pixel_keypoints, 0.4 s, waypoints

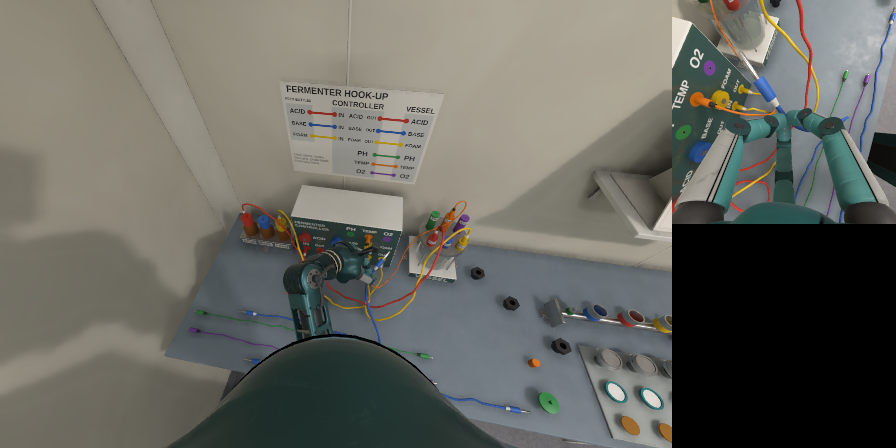R 87 138 703, 58 39 72, -27 92 -28, 0, tips 0 -5 150, 10 6 152, -5 3 152. Base. Camera 875, 0 -61 -79

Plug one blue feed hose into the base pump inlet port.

R483569562510567563510588552t500516489i473484479m526485478 B500500500
